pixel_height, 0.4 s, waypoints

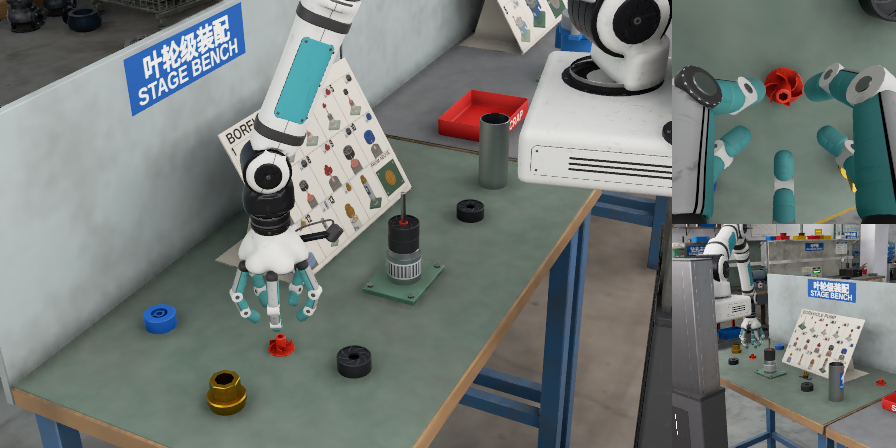R -131 873 1289, 0 100 0, -60 0 -80, 57, tips 0 -36 147, 36 -12 146, 21 29 147, -22 30 147, -35 -11 147. Base. Camera 951, -2 49 87, 100 5 0

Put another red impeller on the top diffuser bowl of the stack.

R279329037500500500484t500509500i494502500m495493500r505494500l509503500 B500500500
